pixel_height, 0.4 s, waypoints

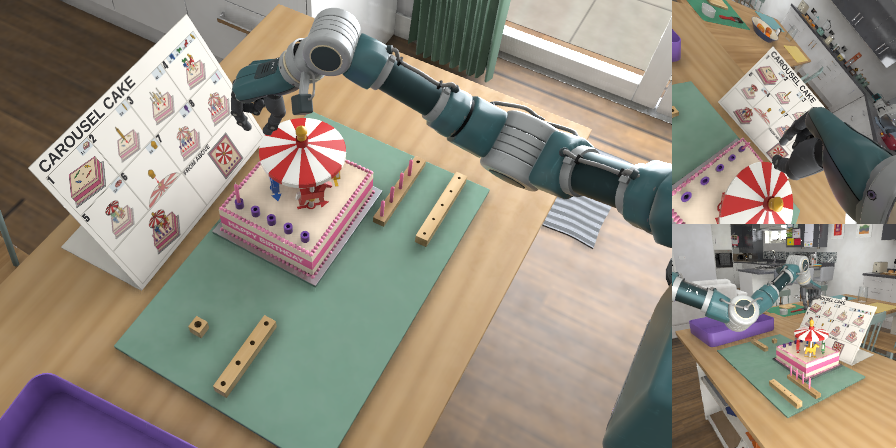R -128 863 784, -9 100 3, -98 -9 19, 8, tips 15 31 124, 15 63 125, 6 43 74, -10 40 66, -21 39 59. Base. Camera 1143, 0 82 57, 100 0 0

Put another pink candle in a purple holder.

R344114249498500499499t500500500i500500500m499500500r500500500l501500499 B500500500
